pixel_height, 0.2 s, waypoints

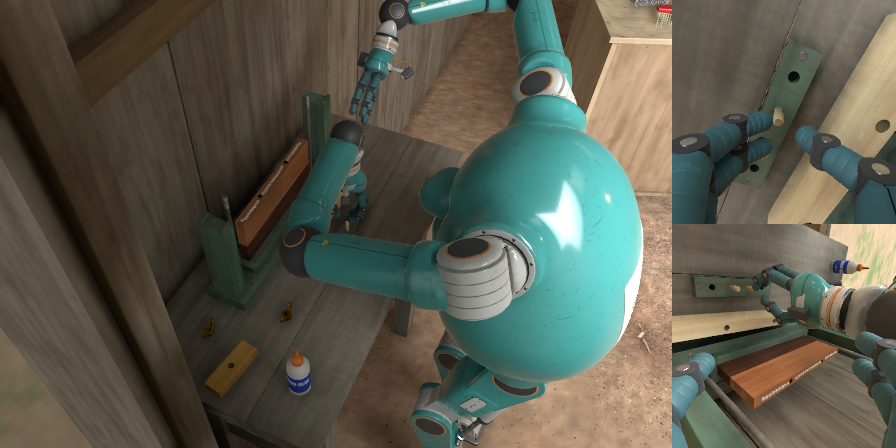R 56 898 1122, -31 68 -66, -16 -72 -67, 110, tips 0 -64 145, 12 63 147, -12 63 147. L 17 1086 986, -1 100 -1, -100 -1 10, 18, tips 0 18 146, 12 -17 147, -12 -17 147. Base. Camera 1162, 0 75 66, 100 0 0

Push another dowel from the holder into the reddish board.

R361113264500500500501t500500500i500500500m500500500 L346216056500500500491t500495500i500504500m500505500
